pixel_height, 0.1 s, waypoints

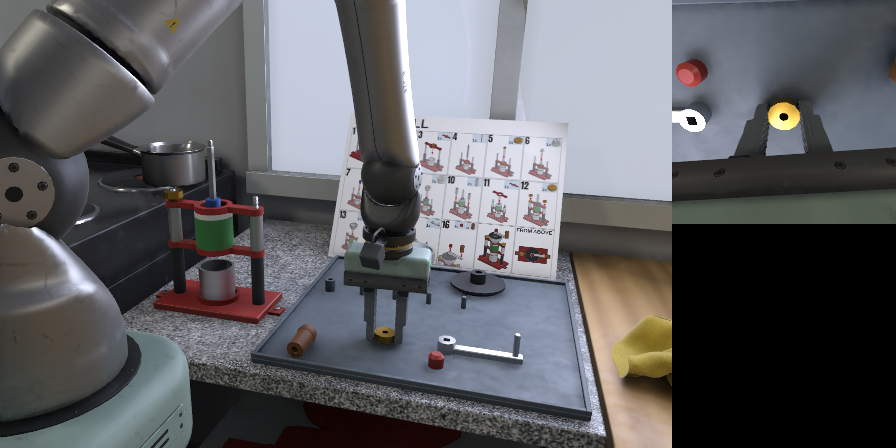R 72 390 735, 0 100 0, -97 0 23, 28. Camera 414, 0 30 95, 100 -1 0

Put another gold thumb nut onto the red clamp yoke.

R384330025500500500472
